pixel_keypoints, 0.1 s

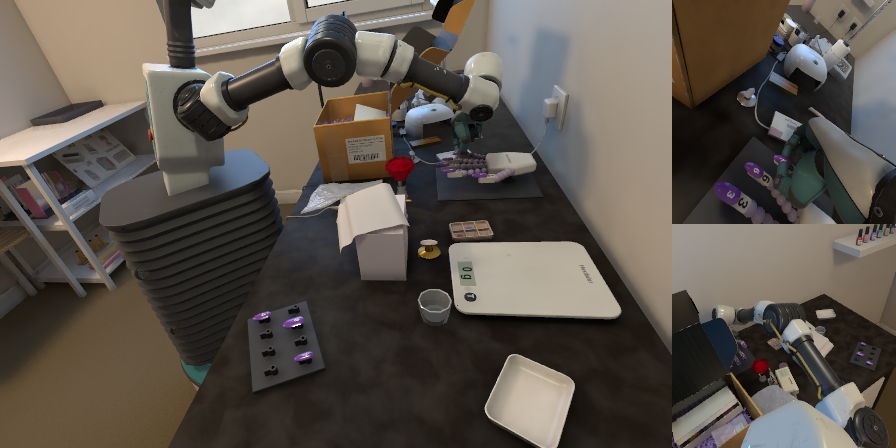R 314 -176 903, 11 88 46, 10 -47 88, 0, tips 17 34 107, 19 54 106, 7 44 65, -10 42 58, -21 41 52. Base. Camera 1195, -16 -82 -55

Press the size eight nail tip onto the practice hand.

R624322498t501504498i500498499m500500500r500500500l501500500 B500500500
